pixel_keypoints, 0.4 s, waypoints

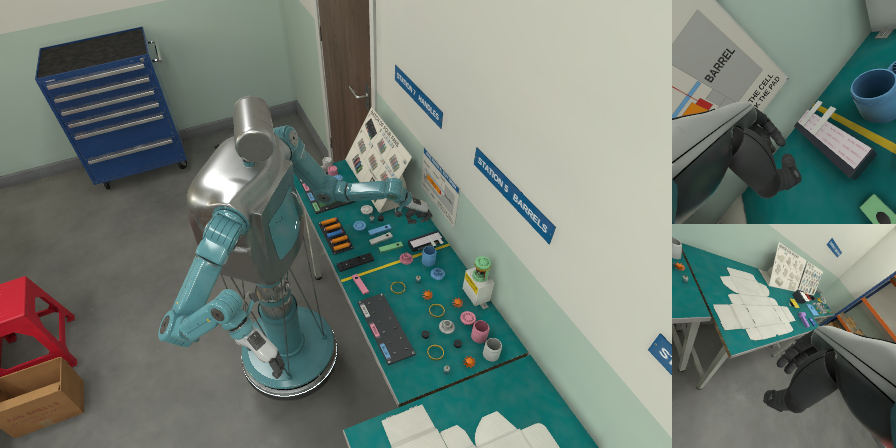R -178 383 1338, 8 70 71, 74 44 -51, 38, tips 15 20 125, 21 73 125, 4 73 125. L 338 -6 2016, 6 67 74, -99 15 -6, 8, tips 18 -31 106, 18 -63 108, 7 -44 74. Base. Camera 1536, -7 -70 -71

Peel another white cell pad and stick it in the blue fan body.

R426673500426697502442718498t500499500 L593480497588513495594510497t500500500i500500499m500500500 B500500500
